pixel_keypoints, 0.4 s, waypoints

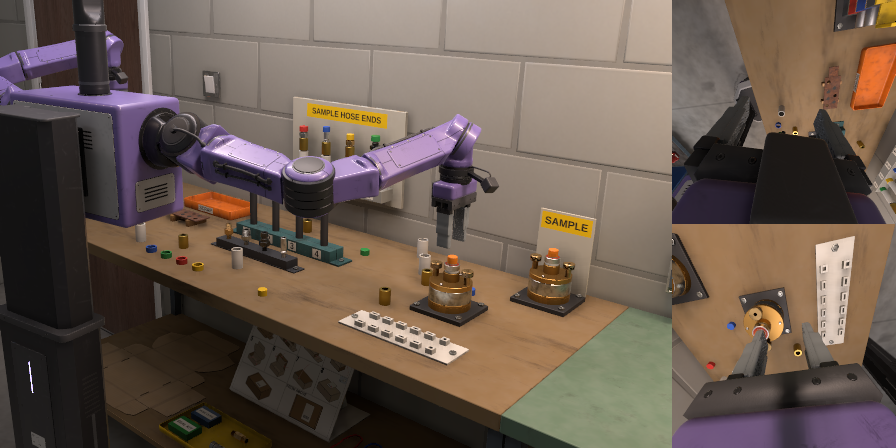R 238 29 1463, -1 95 31, -65 22 -73, 50. L -640 -290 2020, -3 95 30, 86 -13 49, 94. Base. Camera 646, 2 -95 -30

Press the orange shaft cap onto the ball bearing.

R616428445620511446602523444 L273283500 B500500500
